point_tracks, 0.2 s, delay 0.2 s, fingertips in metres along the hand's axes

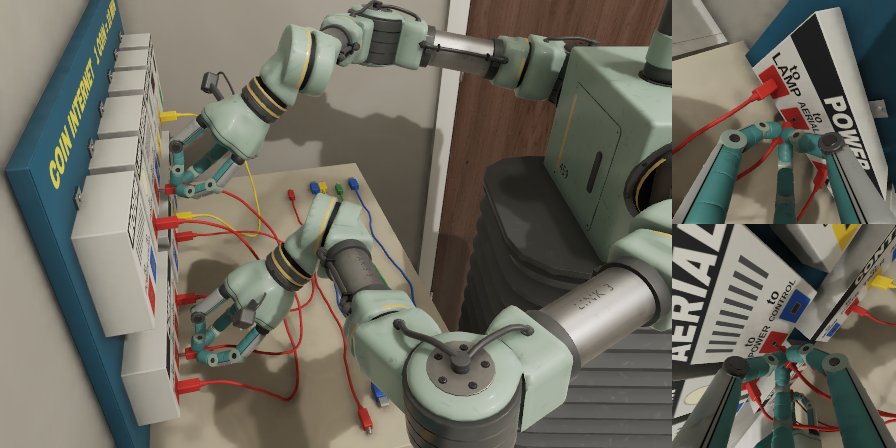R -215 -59 756, -73 64 24, 64 52 57, 4, tips 0 -5 144, 12 4 145, -11 4 145. L -177 162 723, -72 65 22, -64 -52 -57, 4, tips 0 5 144, 12 -4 146, -12 -4 145. Base. Camera 1504, 0 -81 -58
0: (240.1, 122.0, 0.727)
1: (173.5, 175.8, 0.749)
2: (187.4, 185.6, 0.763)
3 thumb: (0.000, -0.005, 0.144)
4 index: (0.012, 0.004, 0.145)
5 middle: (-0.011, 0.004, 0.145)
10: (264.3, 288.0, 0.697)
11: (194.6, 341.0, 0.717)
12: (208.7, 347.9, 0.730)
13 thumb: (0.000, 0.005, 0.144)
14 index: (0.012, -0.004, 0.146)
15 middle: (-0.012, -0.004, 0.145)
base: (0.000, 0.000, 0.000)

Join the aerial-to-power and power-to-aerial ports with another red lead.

0: (232.4, 122.3, 0.726)
1: (167.2, 177.1, 0.749)
2: (178.8, 185.2, 0.761)
3 thumb: (0.000, 0.003, 0.139)
4 index: (-0.004, -0.002, 0.136)
5 middle: (0.005, -0.002, 0.137)
10: (257.0, 289.9, 0.694)
11: (188.2, 343.4, 0.715)
12: (200.1, 349.3, 0.726)
13 thumb: (0.000, -0.002, 0.141)
14 index: (-0.004, 0.002, 0.137)
15 middle: (0.004, 0.002, 0.136)
